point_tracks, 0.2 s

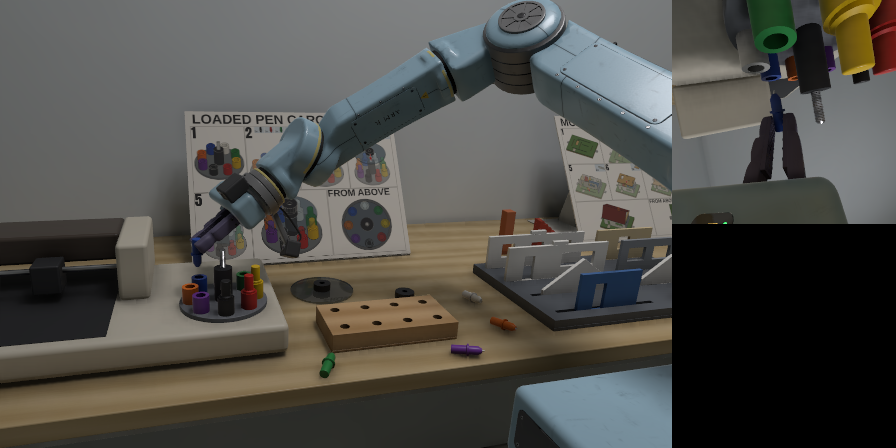R -178 24 710, -71 66 -25, 53 26 -81, 10. Camera 358, 4 -96 -29
0: (269.0, 184.0, 0.740)
1: (199.5, 237.9, 0.722)
2: (206.7, 244.4, 0.698)

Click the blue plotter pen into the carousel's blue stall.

0: (269.2, 184.7, 0.739)
1: (200.7, 239.6, 0.718)
2: (205.5, 244.0, 0.702)
